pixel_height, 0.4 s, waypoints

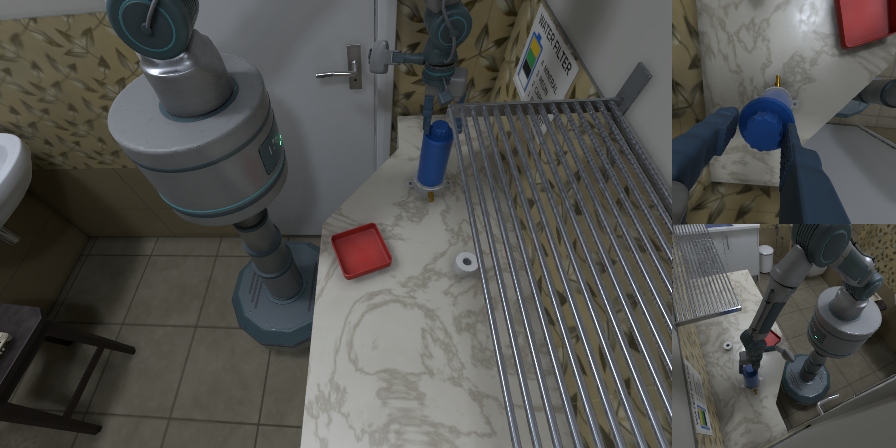R 179 582 669, 1 100 -1, -97 1 26, 55. Camera 798, -8 83 56, 100 10 0

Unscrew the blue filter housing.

R434121216501602499500
